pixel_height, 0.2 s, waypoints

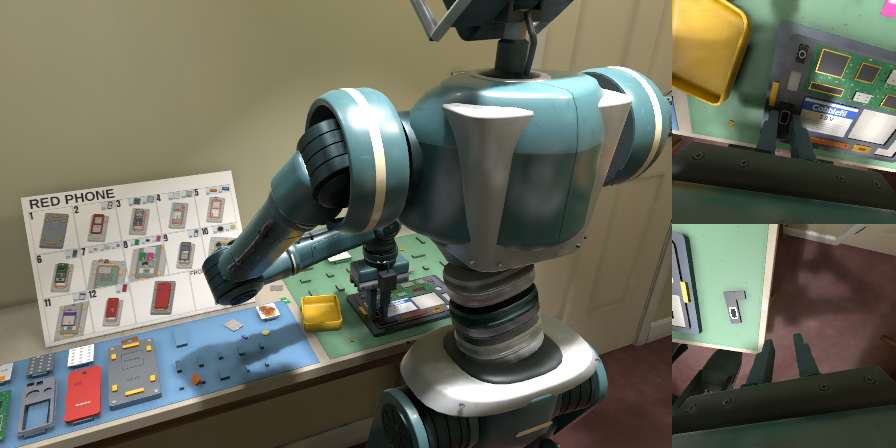R 418 576 1017, 0 100 0, 70 0 72, 27. L 86 628 880, 0 100 0, 92 0 38, 17. Base. Camera 656, 0 44 90, 100 0 0

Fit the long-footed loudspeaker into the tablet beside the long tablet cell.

R519256080 L377310030501500500503 B500500500
